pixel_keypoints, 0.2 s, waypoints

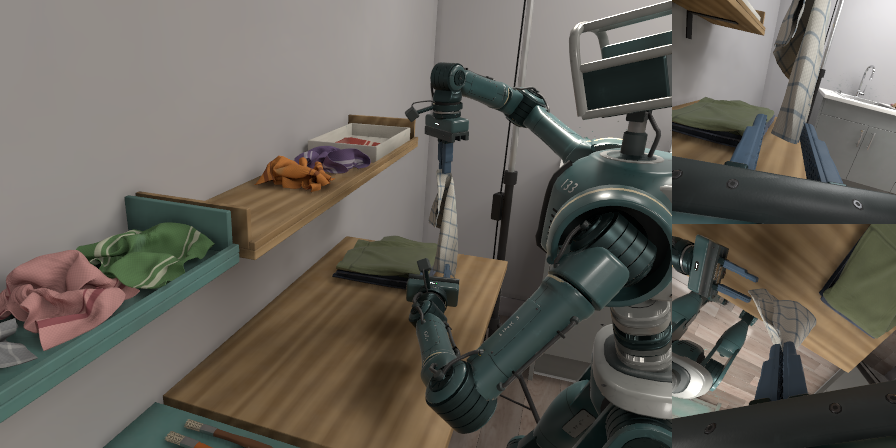R 257 -133 1318, 4 93 36, -41 -31 86, 2. L 236 106 1317, 24 -42 87, 97 9 -22, 38. Base. Camera 1509, 1 -94 -33

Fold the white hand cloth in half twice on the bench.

R609339500609416502605414498 L594603506 B500500500
